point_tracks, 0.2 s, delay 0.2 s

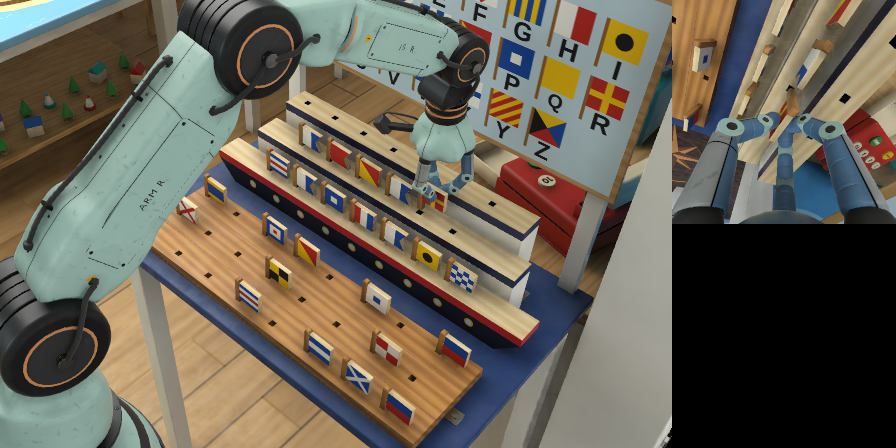R 157 -53 1228, 1 70 71, 67 -53 51, 3, tips 0 -13 146, 5 6 143, -6 6 143. Base. Camera 1733, 2 -72 -69
0: (442.6, 128.5, 1.142)
1: (431.2, 192.6, 1.222)
2: (440.2, 185.1, 1.234)
3: (0.000, -0.013, 0.146)
4: (0.005, 0.006, 0.143)
5: (-0.006, 0.006, 0.143)
base: (0.000, 0.000, 0.000)

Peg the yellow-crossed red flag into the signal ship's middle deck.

0: (441.8, 134.7, 1.150)
1: (430.1, 198.5, 1.229)
2: (439.8, 190.1, 1.242)
3: (0.000, 0.006, 0.135)
4: (-0.011, -0.007, 0.129)
5: (0.010, -0.006, 0.130)
